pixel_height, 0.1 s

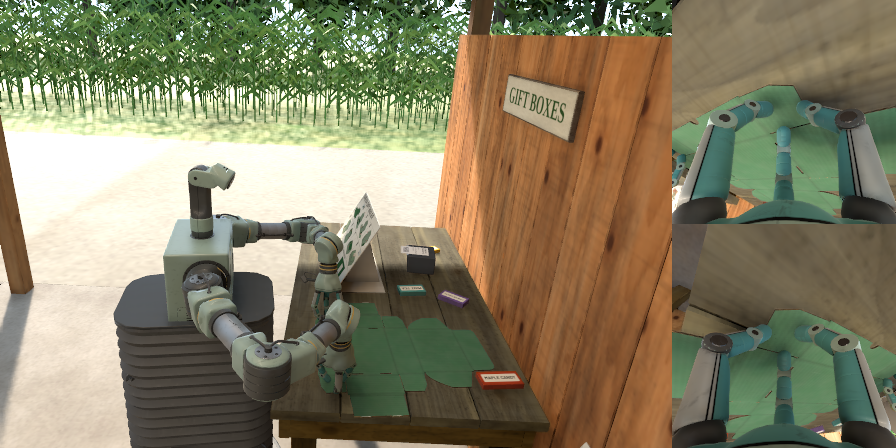R 43 883 1095, -1 98 22, -8 -22 97, 31, tips 0 -25 146, 19 11 146, -19 11 146. L 14 882 1427, 2 98 -22, -9 22 97, 31, tips 0 25 147, 20 -11 147, -19 -12 146. Base. Camera 904, 2 36 93, 100 -5 0

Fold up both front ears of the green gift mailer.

R335378024501500501499t500501501i500500500m500500500 L327315025499500500499t500497499i500499500m500500500 B500500500
